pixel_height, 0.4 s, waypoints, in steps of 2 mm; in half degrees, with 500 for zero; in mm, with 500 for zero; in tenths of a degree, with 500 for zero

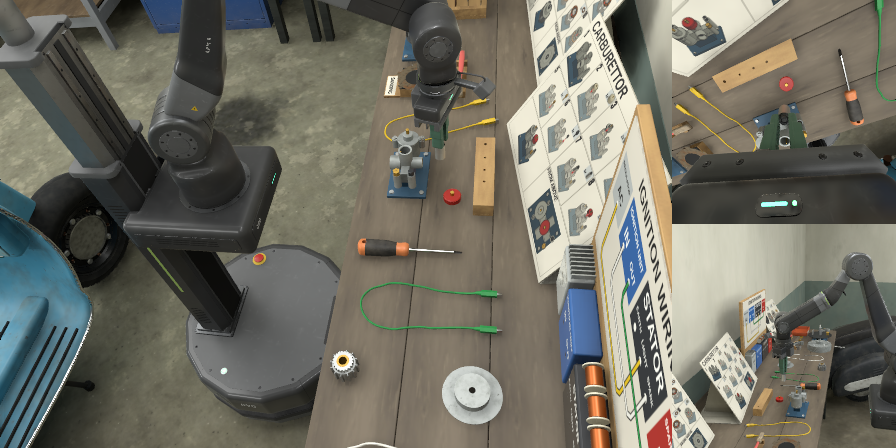R 65 750 760, 1 100 0, -47 0 -88, 12. Base. Camera 1732, -14 78 61, 98 18 0

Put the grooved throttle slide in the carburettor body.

R404127491500535501488 B500500500
